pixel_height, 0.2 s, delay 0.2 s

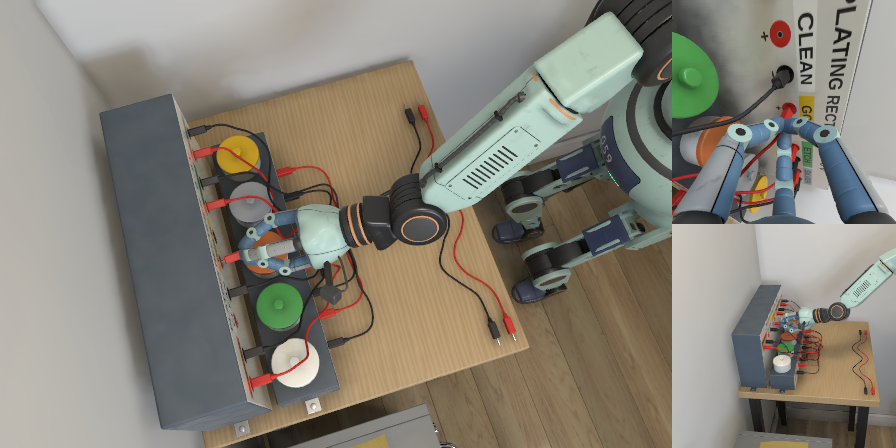R -142 835 250, -94 31 -15, -34 -78 53, 0, tips 0 -7 146, 4 3 145, -10 6 148. Camera 1026, -2 94 33, 100 2 0

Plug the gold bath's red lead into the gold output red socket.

R243254190500500500523t500521486i476485480m528484478
